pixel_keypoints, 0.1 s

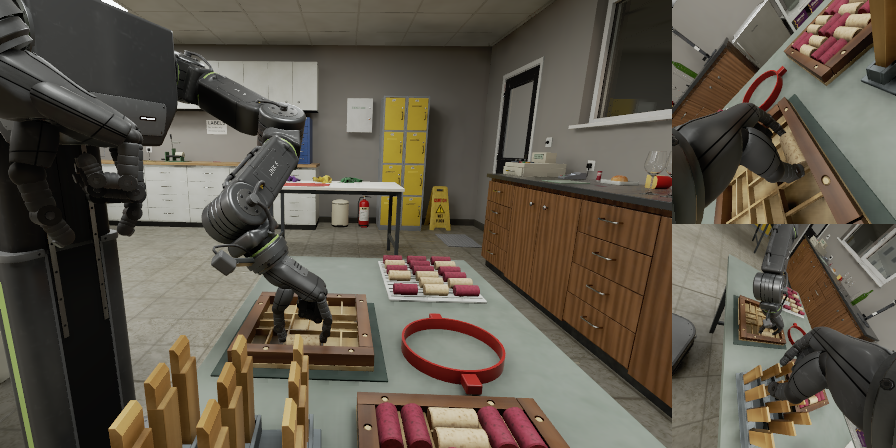R -183 2 259, -1 98 21, 64 -15 75, 15, tips 12 20 104, 13 60 105, 5 36 62, -9 34 55, -18 32 50. L -48 162 499, -2 98 21, -100 -2 1, 30, tips 13 -11 105, 13 -68 105, 6 -38 53, -8 -36 47, -18 -35 43. Base. Camera 301, 2 -98 -21

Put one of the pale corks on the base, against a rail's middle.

R237248501236507507283498494t500500500i500500500m500500500r500500500l501500499 L467550502448666501485667501t500501500i500499500m500500500r500500500l500500500 B500500500
